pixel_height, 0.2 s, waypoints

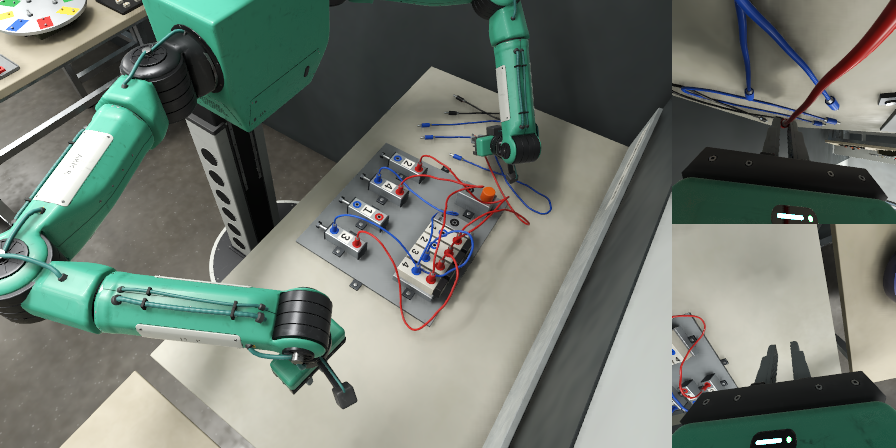R -42 743 218, 2 100 0, -69 1 -72, 20. L 402 906 923, -20 60 77, -97 1 -25, 12. Base. Camera 956, 0 82 57, 100 1 0

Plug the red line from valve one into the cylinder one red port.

R312370214500500500500 L476129100487496497489 B500500500
